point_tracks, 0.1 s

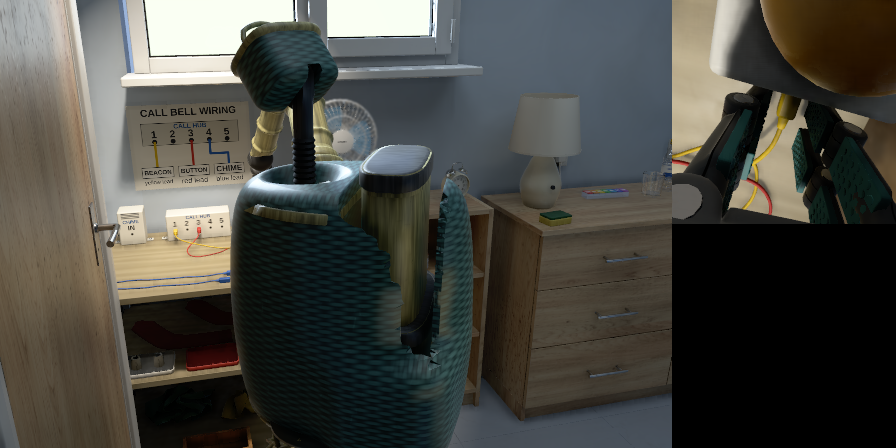R -257 -7 2069, 1 94 33, 97 -8 21, 27. Base. Camera 707, -1 -95 -32
0: (261.0, 188.6, 2.029)
1: (256.0, 221.7, 2.064)
2: (269.2, 220.6, 2.074)
base: (0.000, 0.000, 0.000)

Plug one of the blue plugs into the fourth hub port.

0: (260.4, 184.7, 2.008)
1: (255.1, 218.1, 2.044)
2: (268.6, 217.3, 2.052)
